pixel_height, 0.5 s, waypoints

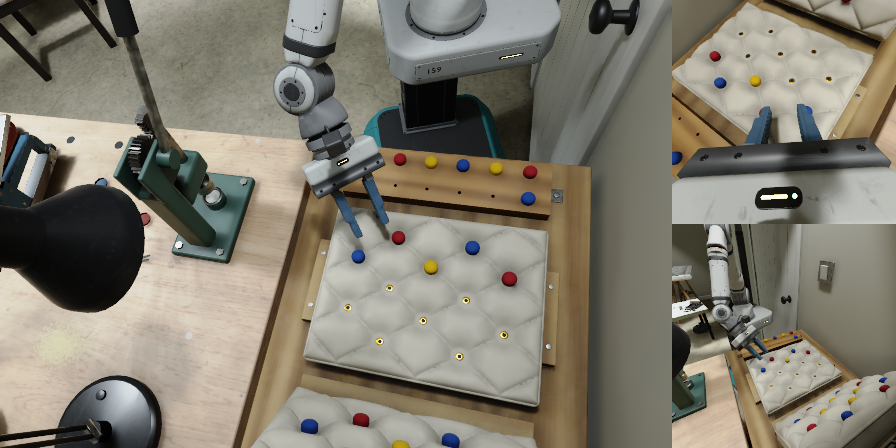R -61 676 326, 32 69 -66, -90 0 -44, 34. Camera 738, -15 89 43, 99 16 0

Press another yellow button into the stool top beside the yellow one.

R428149050509481504500
